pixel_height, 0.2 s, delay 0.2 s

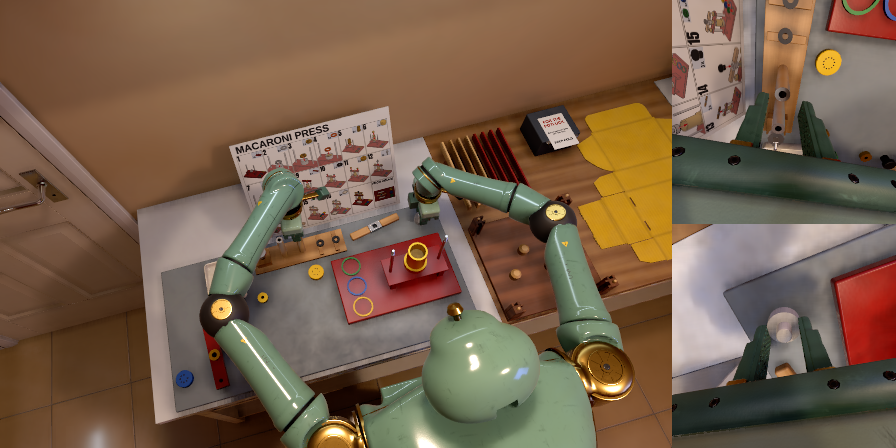R 176 1195 600, 0 100 0, 14 0 -99, 31. L -161 1083 508, 0 100 0, 15 0 -99, 33. Base. Camera 1240, -5 90 43, 100 5 0

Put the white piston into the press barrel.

R421214042500500500469 L295229157 B500500500
